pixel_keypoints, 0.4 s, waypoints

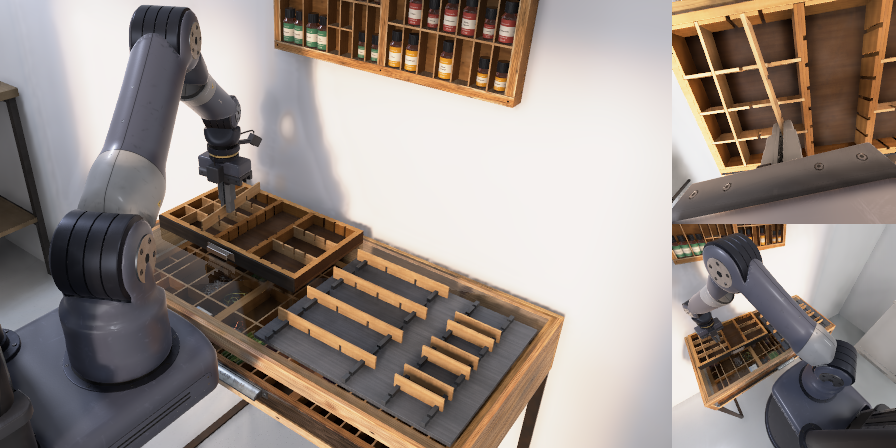R -243 -41 1462, -2 86 51, 88 26 -40, 3. Base. Camera 780, 3 -86 -51

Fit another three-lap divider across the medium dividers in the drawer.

R380392522382462521386466522 B500500500
